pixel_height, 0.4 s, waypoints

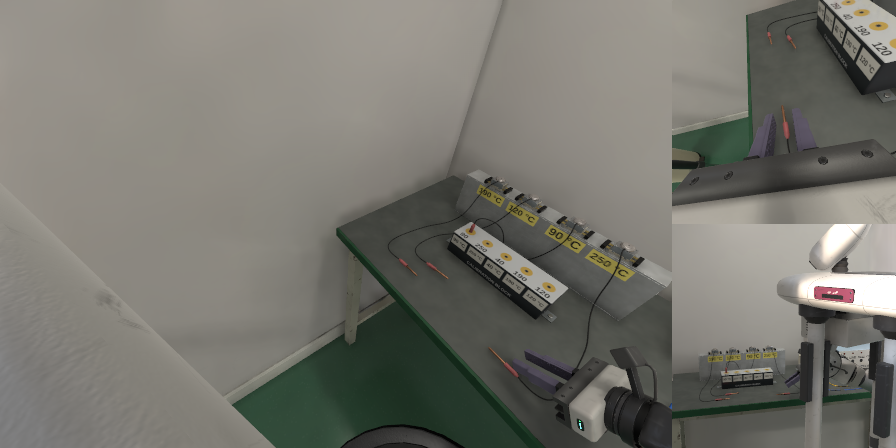R 344 526 196, -40 57 72, 87 -2 50, 24. Base. Camera 578, 0 69 73, 100 0 0

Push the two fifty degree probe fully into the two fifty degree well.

R519370024500498500500 B500500500
